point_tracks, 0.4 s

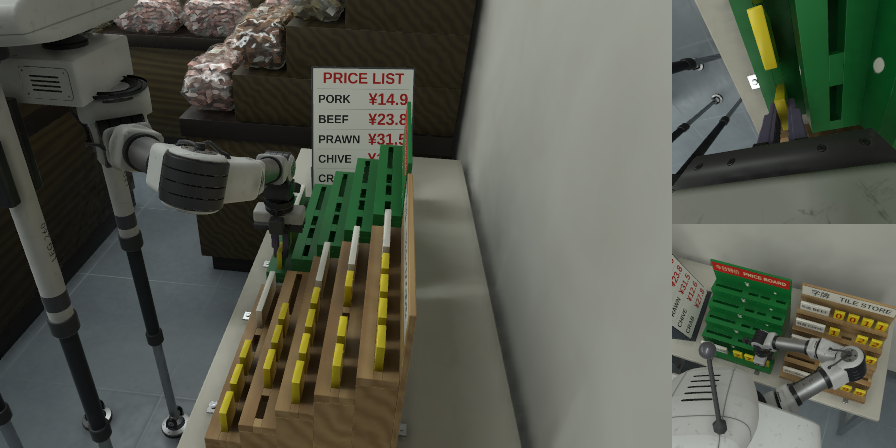R -130 66 1222, -2 84 54, 99 8 -8, 11. Base. Camera 783, 3 -84 -54
0: (278.5, 207.3, 1.158)
1: (273.8, 250.3, 1.223)
2: (286.6, 251.4, 1.221)
base: (0.000, 0.000, 0.000)

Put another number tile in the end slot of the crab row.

0: (278.5, 207.5, 1.158)
1: (271.3, 250.1, 1.224)
2: (289.1, 251.7, 1.220)
